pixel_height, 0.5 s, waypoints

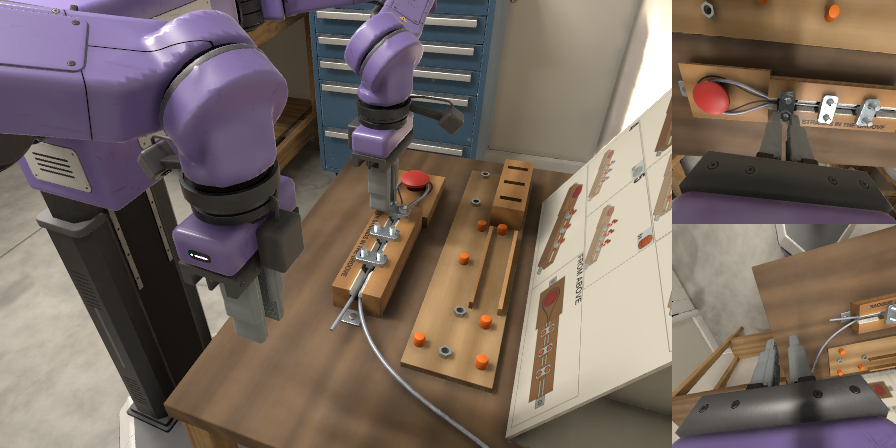R -85 329 306, 0 100 0, 43 0 90, 18. L 47 413 605, 0 100 0, -47 0 -88, 12. Base. Camera 472, -3 60 80, 100 5 0

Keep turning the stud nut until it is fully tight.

R258314143 L387195058500609500488 B500500499
